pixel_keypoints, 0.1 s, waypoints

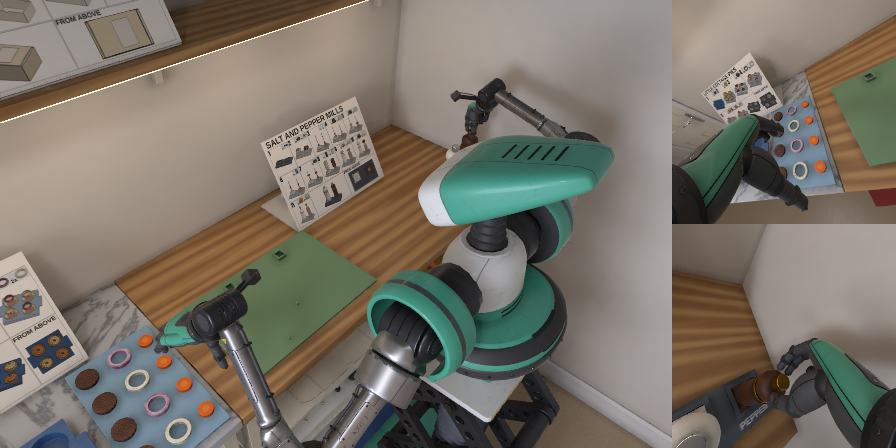R 459 -314 1671, 2 76 64, 7 -64 76, 34, tips 15 22 124, 24 71 125, 6 72 126, -10 41 65, -22 40 59. L -263 242 941, 0 76 66, 88 31 -36, 96, tips 15 12 123, 21 -106 124, 4 -106 125, -13 -107 122, -28 -104 102. Base. Camera 1037, 0 -76 -65

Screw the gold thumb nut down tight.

R640312499638365503629356496t500500500i500499500r500500499l501499501 L350626500387704500340668501 B500500500
